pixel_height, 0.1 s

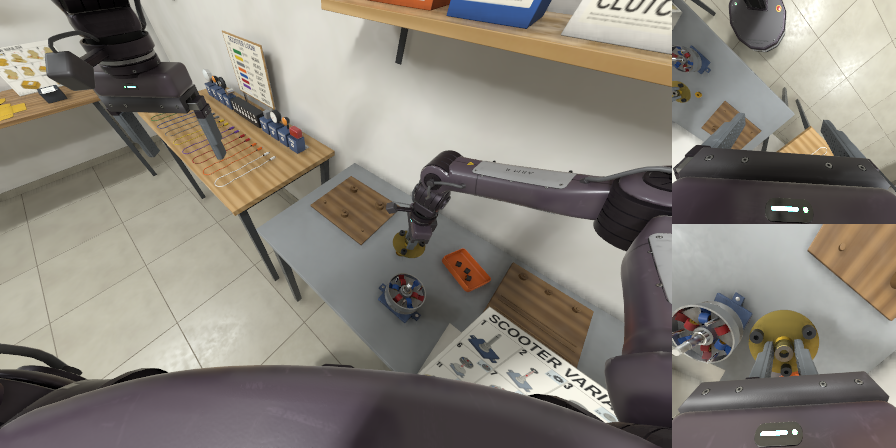R 237 602 390, 1 100 1, 10 -1 99, 29. L -258 227 333, 0 100 0, -100 0 5, 110. Base. Camera 756, 0 80 61, 100 0 0

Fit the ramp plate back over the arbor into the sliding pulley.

R412246179499493500471 L184148530500500500500
